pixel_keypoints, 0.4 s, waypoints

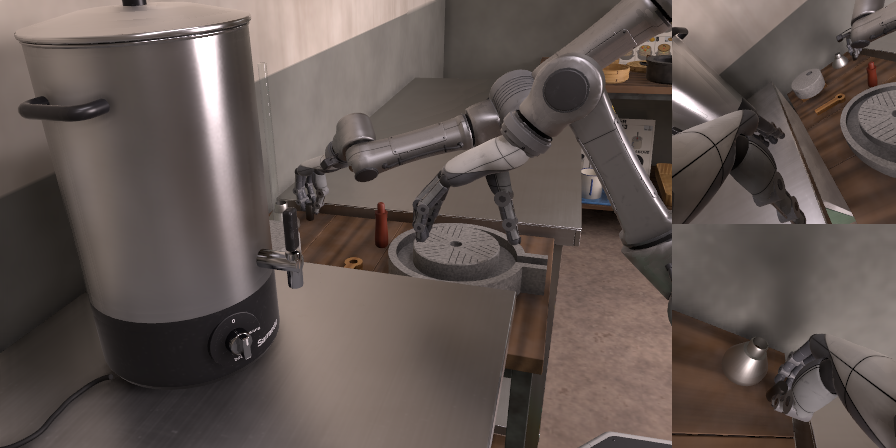R -60 -42 1403, -5 88 48, -75 -35 55, 14, tips 16 34 134, 25 65 136, 6 64 135, -11 61 132. L 186 9 830, 5 91 42, 96 7 -27, 104, tips 9 10 133, 25 -112 135, 6 -113 135, -11 -113 131. Base. Camera 1366, -5 -91 -42

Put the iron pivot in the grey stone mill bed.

R475400499476472502471468496t502519494i498487496m500496498r500498500 L635385500 B500501500
